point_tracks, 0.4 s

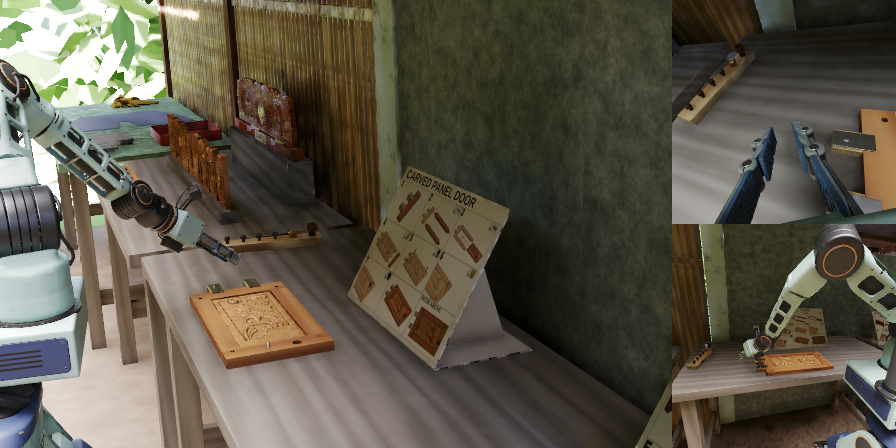R -243 69 2141, 60 42 68, 69 15 -71, 26. Base. Camera 686, -5 -96 -26
0: (187.6, 231.6, 2.059)
1: (219.5, 252.0, 2.157)
2: (232.1, 255.7, 2.125)
base: (0.000, 0.000, 0.000)

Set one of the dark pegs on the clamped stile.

0: (187.5, 231.6, 2.059)
1: (219.4, 252.0, 2.157)
2: (232.0, 255.7, 2.125)
base: (-0.006, 0.043, 0.000)
